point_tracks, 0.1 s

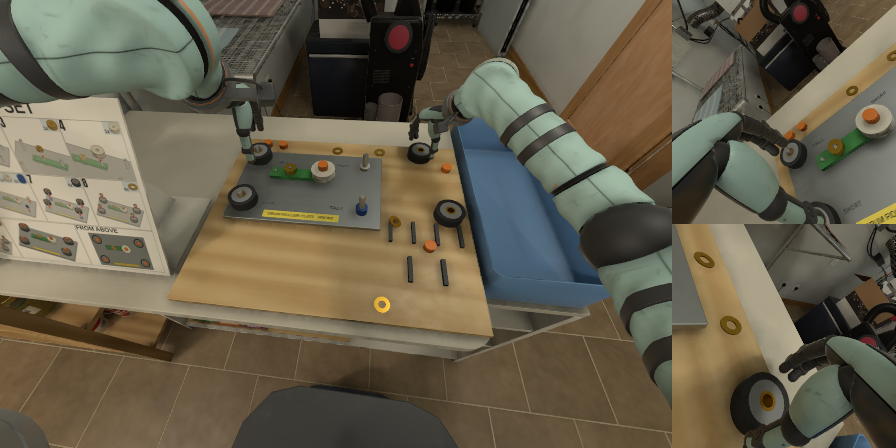R 206 -190 609, 3 57 82, -39 -75 54, 63, tips 13 1 105, 18 77 105, 3 77 105. L -136 -139 420, 3 57 82, 5 82 -57, 69, tips 13 2 105, 18 -80 106, 3 -80 106. Base. Head 7 42. Camera 445, -3 -57 -82
0: (436.2, 94.2, 0.511)
1: (431.5, 154.2, 0.587)
2: (411.7, 133.9, 0.631)
3: (0.013, 0.001, 0.105)
4: (0.018, 0.077, 0.105)
5: (0.003, 0.077, 0.105)
10: (224.5, 59.0, 0.322)
11: (248.8, 156.9, 0.395)
12: (256.1, 122.7, 0.446)
13: (0.013, 0.002, 0.105)
14: (0.018, -0.080, 0.106)
15: (0.003, -0.080, 0.106)
base: (0.000, 0.000, 0.000)
head: (0.127, 0.730)

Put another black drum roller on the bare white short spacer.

0: (434.1, 101.2, 0.523)
1: (428.7, 158.1, 0.601)
2: (411.2, 139.6, 0.641)
3: (0.013, 0.005, 0.105)
4: (0.018, 0.072, 0.105)
5: (0.003, 0.072, 0.105)
10: (224.4, 59.2, 0.322)
11: (248.7, 157.0, 0.395)
12: (256.0, 122.8, 0.446)
13: (0.013, 0.001, 0.105)
15: (0.003, -0.079, 0.106)
